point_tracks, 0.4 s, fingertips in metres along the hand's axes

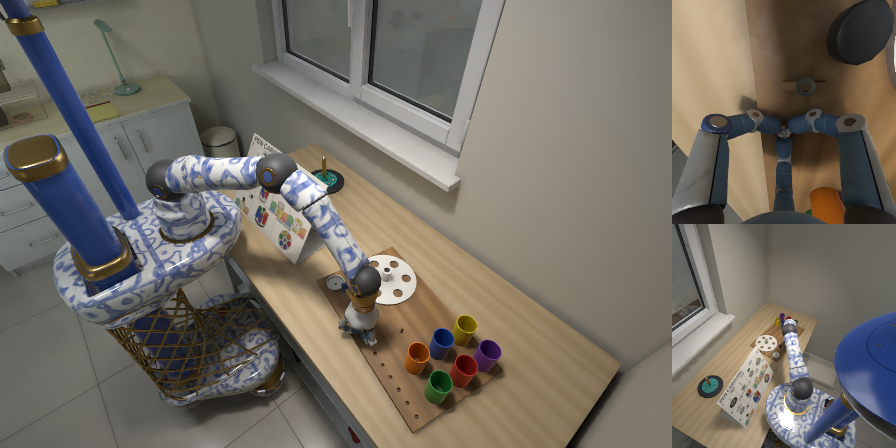R 71 311 1001, 0 71 71, 100 0 0, 12, tips 0 -13 132, 12 7 132, -13 7 132. Base. Camera 1675, 0 -71 -70
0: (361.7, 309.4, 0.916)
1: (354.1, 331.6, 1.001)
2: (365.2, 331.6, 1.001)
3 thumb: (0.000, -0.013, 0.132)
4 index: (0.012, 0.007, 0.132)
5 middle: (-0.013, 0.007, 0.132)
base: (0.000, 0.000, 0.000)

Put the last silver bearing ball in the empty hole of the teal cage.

0: (361.8, 306.9, 0.908)
1: (356.1, 329.5, 0.993)
2: (363.1, 329.5, 0.993)
3 thumb: (0.000, -0.009, 0.129)
4 index: (0.005, 0.004, 0.127)
5 middle: (-0.005, 0.003, 0.127)
